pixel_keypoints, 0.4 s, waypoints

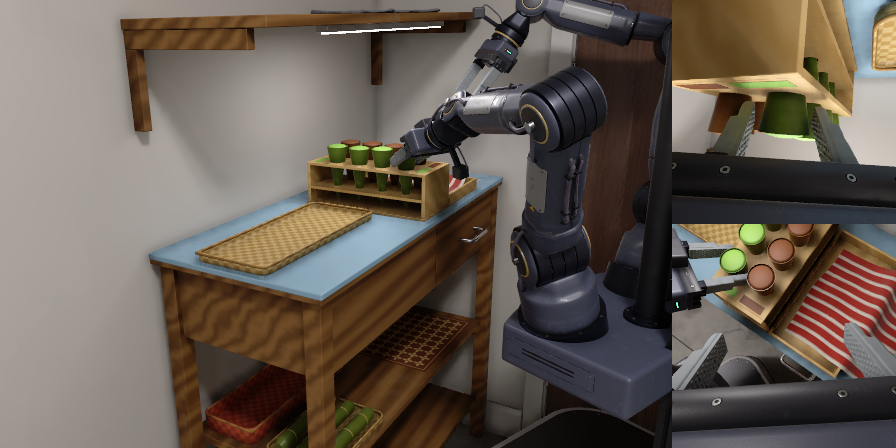R 298 -296 1434, -57 80 18, -11 -30 95, 110. L 153 -139 1377, -40 28 87, -87 18 -45, 53. Base. Camera 412, -2 -95 -30

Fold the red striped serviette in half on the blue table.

R651257534633336557616321523 L607353482563391483589385482 B500500500
